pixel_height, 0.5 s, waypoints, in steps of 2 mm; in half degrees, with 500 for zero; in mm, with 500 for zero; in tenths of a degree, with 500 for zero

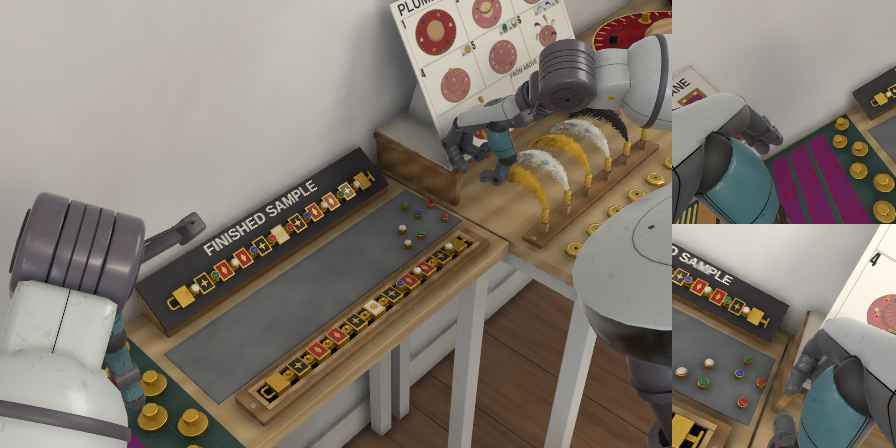R 199 818 1087, -9 99 -8, -69 0 72, 11, tips 24 36 133, 26 81 135, 8 54 93. L -281 610 531, 0 100 0, 73 0 -69, 119, tips 22 14 152, 30 -130 154, 6 -130 154. Base. Camera 1689, -3 64 76, 100 5 0

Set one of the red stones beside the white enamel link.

R466177434499559499500t500500500i500499500m500500500 L090354539 B500500500
